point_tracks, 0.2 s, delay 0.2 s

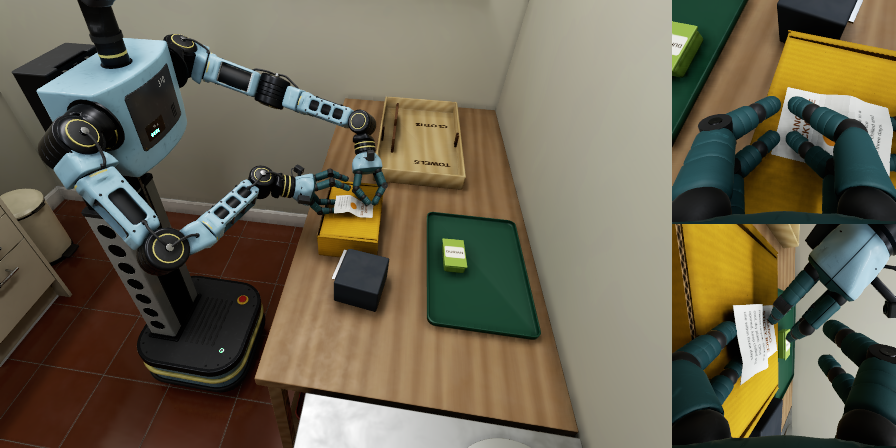R 11 -83 1111, 94 12 31, 31 -67 -68, 73, tips 18 -48 130, 19 42 131, -19 42 131, -19 -44 130. L 98 -66 1128, 11 99 -3, -99 11 -6, 5, tips 19 11 131, 19 -11 131, -19 -12 131, -19 10 130. Base. Camera 1679, 0 -73 -69
0: (296.9, 187.1, 1.073)
1: (333.7, 205.0, 1.142)
2: (344.2, 181.0, 1.079)
3: (0.018, -0.048, 0.130)
4: (0.019, 0.042, 0.131)
5: (-0.019, 0.042, 0.131)
6: (-0.019, -0.044, 0.130)
10: (365.2, 157.5, 1.132)
11: (365.4, 199.9, 1.127)
12: (374.2, 199.0, 1.129)
13: (0.019, 0.011, 0.131)
14: (0.019, -0.011, 0.131)
15: (-0.019, -0.012, 0.131)
16: (-0.019, 0.010, 0.130)
base: (0.000, 0.000, 0.000)

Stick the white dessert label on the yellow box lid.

0: (297.3, 189.0, 1.077)
1: (335.6, 203.3, 1.136)
2: (342.7, 187.3, 1.093)
3: (0.018, -0.033, 0.131)
4: (0.019, 0.024, 0.130)
5: (-0.019, 0.024, 0.130)
6: (-0.019, -0.025, 0.130)
10: (365.6, 158.9, 1.135)
11: (365.7, 201.3, 1.131)
12: (374.5, 200.4, 1.133)
15: (-0.019, -0.011, 0.131)
16: (-0.019, 0.016, 0.133)
